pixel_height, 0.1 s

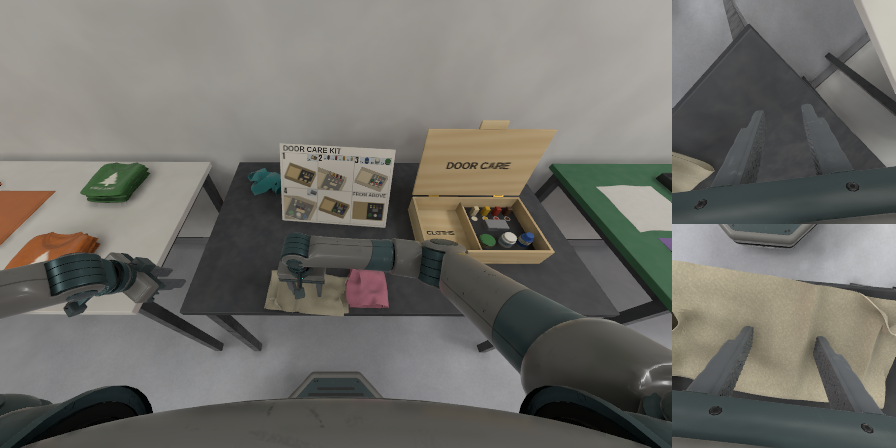R -94 757 309, 0 100 1, -100 0 7, 70. L -461 629 297, 0 91 42, -82 -24 53, 42. Base. Head 0 52. Camera 770, 0 79 62, 100 0 0

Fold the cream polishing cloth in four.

R307291010500500500497 L172277141 B500500500
